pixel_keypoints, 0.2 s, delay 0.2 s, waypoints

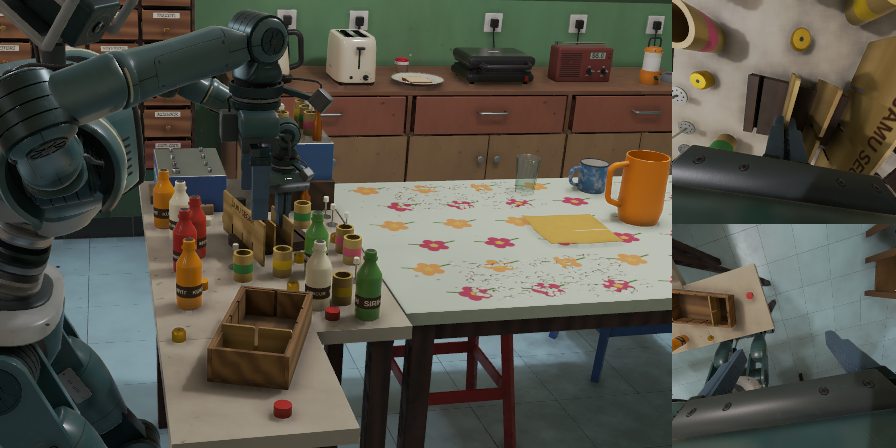R -109 -39 1259, -5 94 35, 20 35 -91, 110. L -126 -12 2220, -6 93 35, -90 10 -43, 4. Base. Camera 838, 5 -94 -35

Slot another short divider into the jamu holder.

R419324500 L449393493443468494449466493 B500500500
